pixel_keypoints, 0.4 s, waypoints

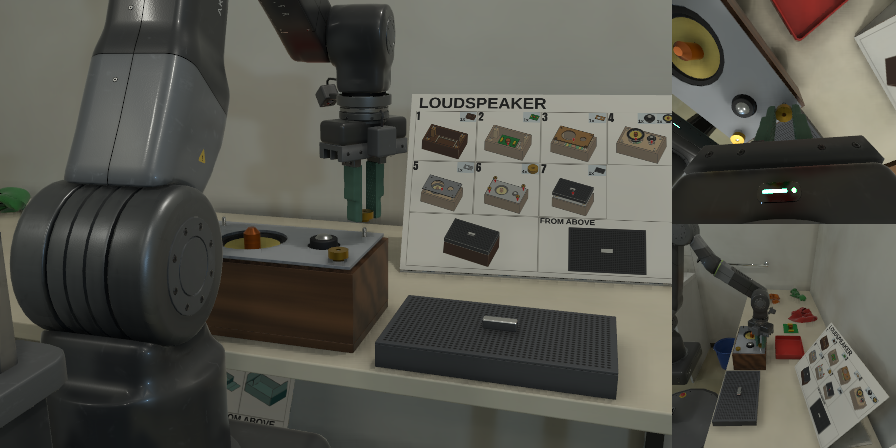R 37 -18 984, 1 97 26, 78 -17 60, 22. Base. Camera 381, -1 -97 -26

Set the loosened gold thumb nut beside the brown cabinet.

R549327522542462531555459513 B500500500
